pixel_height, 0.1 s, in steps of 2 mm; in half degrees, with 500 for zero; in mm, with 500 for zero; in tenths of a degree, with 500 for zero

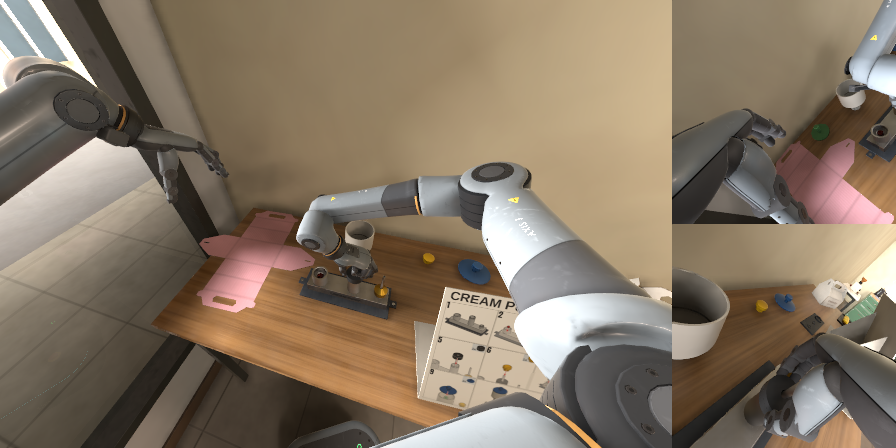R 58 559 383, 1 100 2, 100 -1 2, 43, tips 18 16 124, 26 76 125, 6 77 124, -13 41 58. L -299 270 413, 0 100 0, -52 0 -86, 96, tips 17 13 122, 29 -106 123, 6 -107 125, -18 -107 121. Base. Camera 1504, 0 69 72, 100 0 0

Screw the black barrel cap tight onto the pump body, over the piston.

R355272472500554501485t501526494i499488498m500487497r500500500 L197182617500500500500 B500500500
